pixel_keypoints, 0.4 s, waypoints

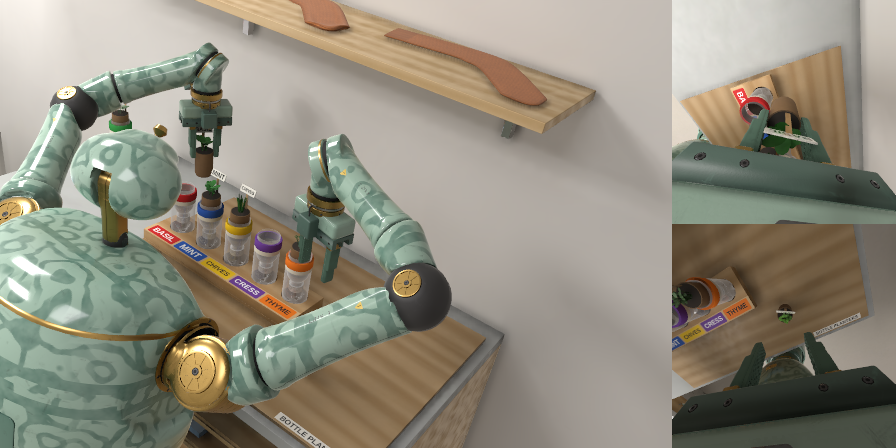R -36 73 1172, -15 84 52, 63 49 -60, 55. L -305 -169 1530, -14 84 53, 92 -9 39, 42. Base. Camera 929, 15 -84 -52

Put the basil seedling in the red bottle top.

R489474500466544500492577500 L355321471363400459343389485 B500500500
